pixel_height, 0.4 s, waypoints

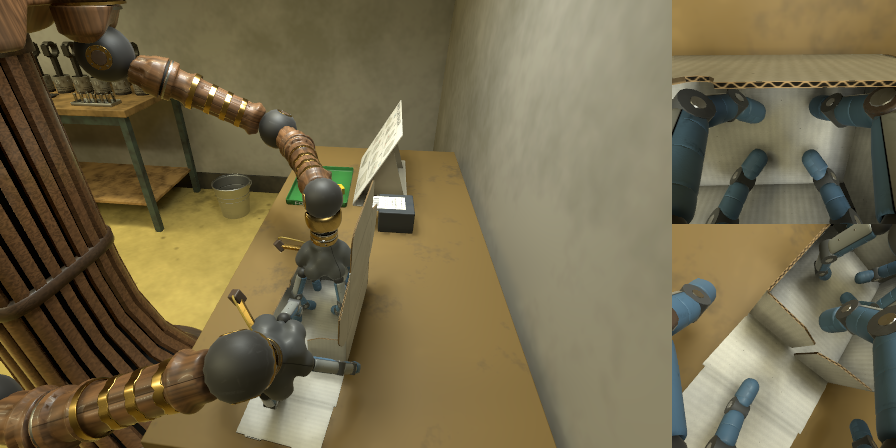R -95 590 453, 8 76 65, 97 8 -21, 195, tips 0 -97 180, 60 0 179, 0 129 165, -56 1 182. L -26 641 647, 1 100 2, -51 -1 86, 67, tips 0 47 176, 39 1 175, 0 -39 175, -42 0 176. Base. Camera 659, 0 55 84, 100 1 0

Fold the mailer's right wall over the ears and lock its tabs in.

R283355084501500500500t500515499i500500500m500508497r511499498 L327303000497500497501t500498501i504499502m500497502r499500501 B500500500
